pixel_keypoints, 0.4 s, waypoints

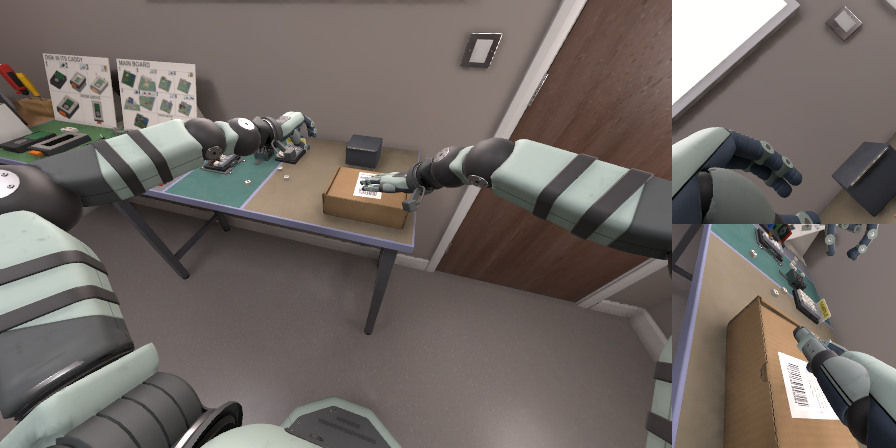R 122 -46 564, -8 63 77, -58 -66 48, 19, tips 47 87 63, 23 121 81, 5 118 96, -15 121 82. L -72 -225 597, 40 19 90, -34 94 -5, 22, tips 13 -22 105, 19 -56 105, 5 -57 105, -8 -34 56. Base. Head 16 45. Camera 1258, 0 -70 -71

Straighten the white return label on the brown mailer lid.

R609389345594473352583452380t501500500i499499500m499510491r500500499 L445330497470386497476360498t500501500i500500500m500500500r500500499 B500500500
